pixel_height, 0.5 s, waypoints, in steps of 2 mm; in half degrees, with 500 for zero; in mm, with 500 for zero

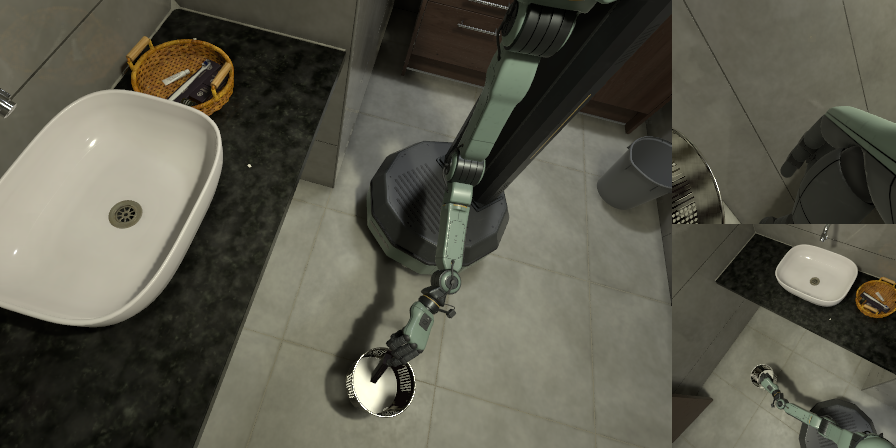R 249 1118 131, -64 68 -35, -18 -58 -79, 31, tips 19 22 149, 20 91 150, 8 53 89, -13 48 80. Camera 1485, 7 90 44, 100 -8 0

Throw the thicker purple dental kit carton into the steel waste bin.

R388335200489500504499t500500500i500500500m500500500r500500500
